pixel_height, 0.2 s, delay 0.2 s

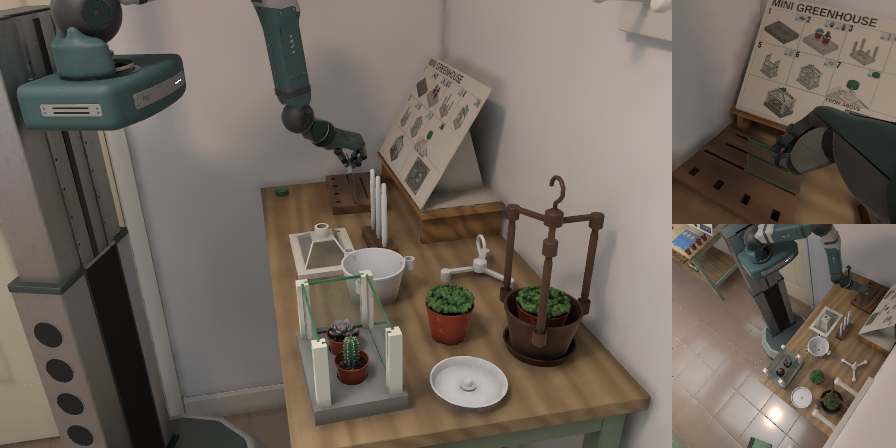R 8 529 1461, 2 87 50, 99 -8 10, 0, tips 15 41 124, 24 54 125, 6 55 125. Base. Camera 652, -2 43 90, 100 5 0

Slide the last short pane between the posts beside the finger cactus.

R349145184500509501500t501512495i499494498m500495498 B500500500
